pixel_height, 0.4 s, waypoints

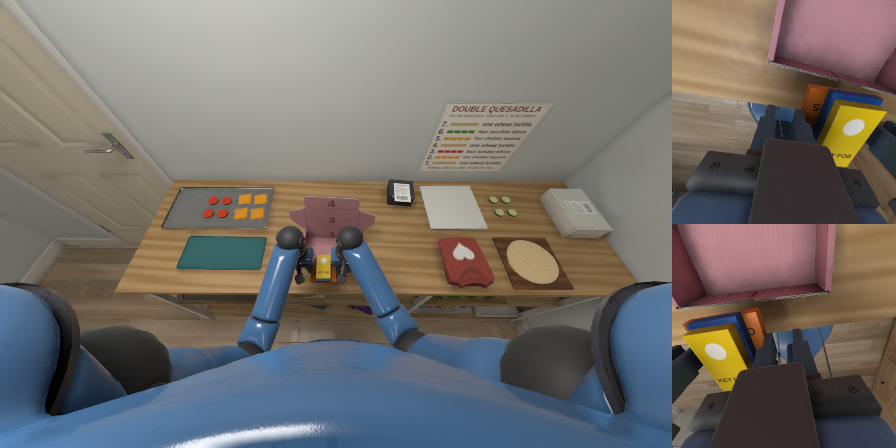R 24 779 309, -7 100 0, 100 7 0, 24. L -115 778 309, 6 100 0, 100 -6 0, 24. Base. Head 0 57. Camera 909, 0 84 54, 100 0 0

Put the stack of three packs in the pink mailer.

R341267132500500502502 L304267132500500498502 B498492497
